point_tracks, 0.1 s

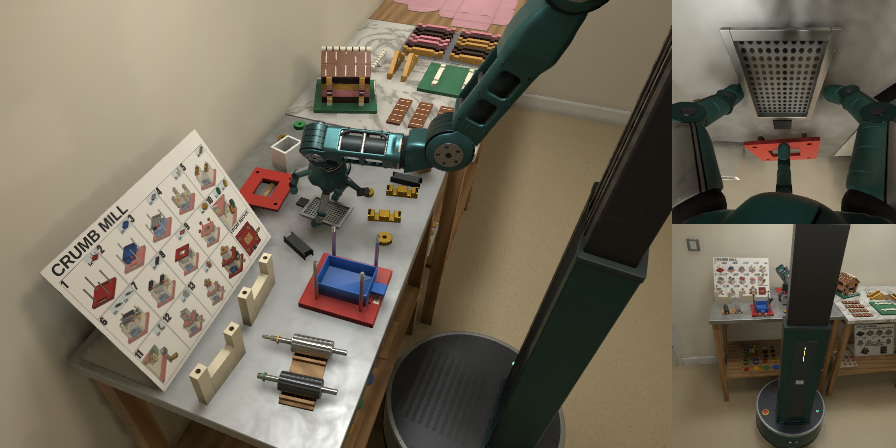R -51 -52 1235, -30 57 76, -81 27 -52, 102, tips 0 -59 152, 51 30 152, -51 30 152. Base. Camera 1700, 0 -72 -69
0: (328.7, 169.7, 1.144)
1: (334.5, 195.8, 1.267)
2: (293.2, 207.9, 1.203)
3: (0.000, -0.059, 0.152)
4: (0.051, 0.030, 0.152)
5: (-0.051, 0.030, 0.152)
base: (0.000, 0.000, 0.000)

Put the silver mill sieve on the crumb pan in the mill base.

0: (328.7, 170.2, 1.145)
1: (331.4, 197.1, 1.263)
2: (296.6, 207.3, 1.209)
3: (0.000, -0.048, 0.152)
4: (0.042, 0.023, 0.153)
5: (-0.042, 0.025, 0.152)
